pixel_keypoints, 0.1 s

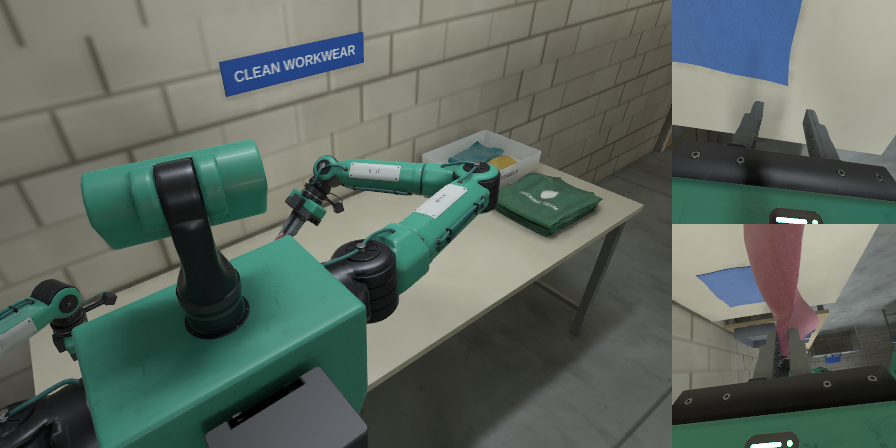R -135 34 1151, -57 82 6, 58 45 -68, 12. L -582 329 1044, 6 82 57, 57 44 -69, 46. Base. Camera 1025, -5 -81 -58

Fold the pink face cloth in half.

R474462500446514498450521502 L238652500261716500256689500 B500500500
